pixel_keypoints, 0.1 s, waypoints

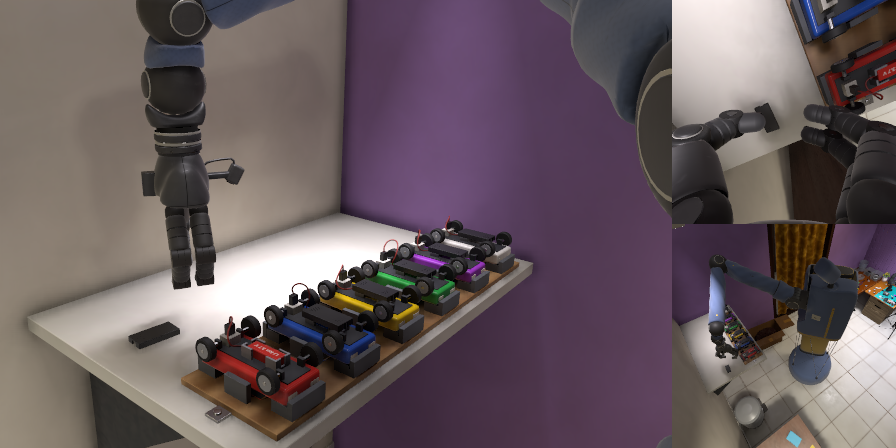R -208 74 810, -1 95 30, 37 28 -89, 44, tips 0 -34 158, 15 32 160, -15 33 160. Base. Camera 1231, 3 -95 -31

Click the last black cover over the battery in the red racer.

R324459511324570505338592518t500500500i500500500m500500500 B500500500
